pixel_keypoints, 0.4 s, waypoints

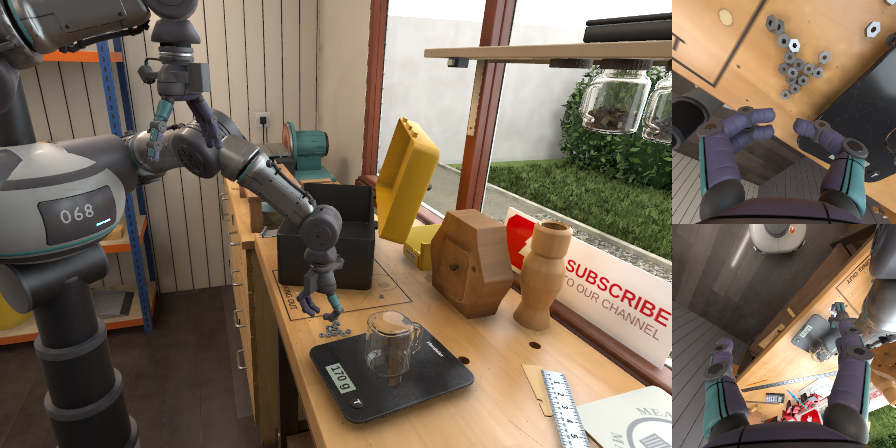R -186 -96 511, -3 93 37, 46 -31 83, 83, tips 0 -50 96, 8 49 97, -8 49 97. L -28 165 723, -3 93 37, 82 24 -53, 13, tips 0 13 84, 8 -12 85, -8 -12 84. Camera 462, 3 -93 -37

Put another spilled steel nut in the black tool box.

R340227500 L484581524490672525477664520t500500500i500500500m500500500
